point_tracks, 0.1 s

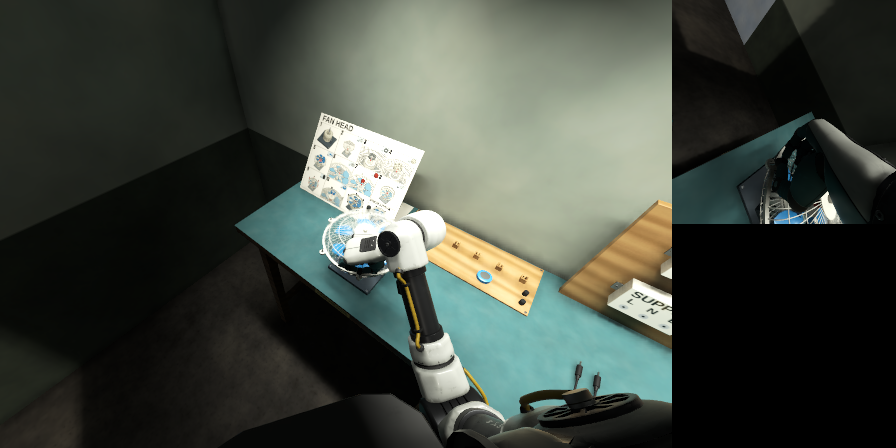R 58 114 677, 4 52 86, -99 -13 12, 2, tips 18 34 106, 18 58 108, 6 44 67, -10 41 59, -21 41 53. Base. Head -15 46. Camera 708, 0 -69 -72
0: (360.5, 247.9, 0.574)
1: (362.8, 269.8, 0.676)
2: (354.0, 268.5, 0.678)
3: (0.018, 0.034, 0.106)
4: (0.018, 0.058, 0.108)
5: (0.006, 0.044, 0.067)
6: (-0.010, 0.041, 0.059)
7: (-0.021, 0.041, 0.053)
base: (0.000, 0.000, 0.000)
head: (-0.262, 0.802)

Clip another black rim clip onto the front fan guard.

0: (360.2, 248.9, 0.576)
1: (362.4, 270.4, 0.677)
2: (354.4, 269.2, 0.680)
3: (0.018, 0.035, 0.105)
4: (0.019, 0.054, 0.106)
head: (-0.261, 0.802)
